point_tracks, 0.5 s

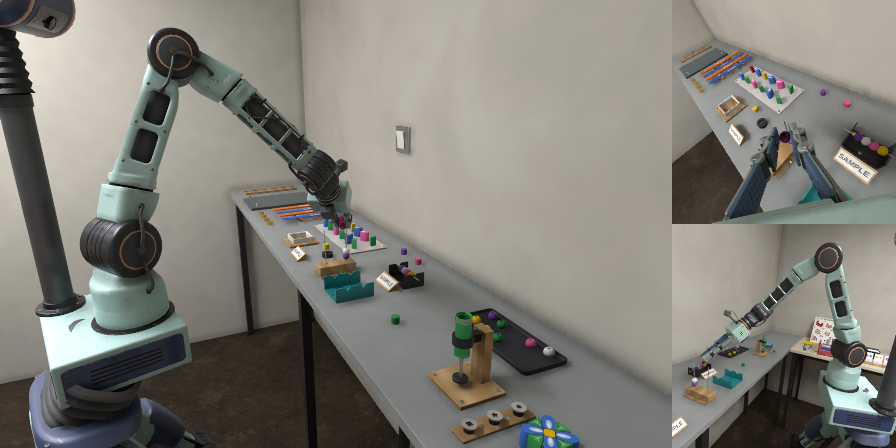R 16 -8 1216, 20 39 90, 97 4 -24, 19. Base. Camera 516, -3 -96 -30
0: (331.8, 201.0, 1.108)
1: (334.0, 219.8, 1.220)
2: (348.0, 220.4, 1.211)
base: (0.000, 0.000, 0.000)

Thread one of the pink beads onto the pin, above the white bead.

0: (336.2, 199.4, 1.144)
1: (339.1, 217.7, 1.256)
2: (350.7, 218.2, 1.248)
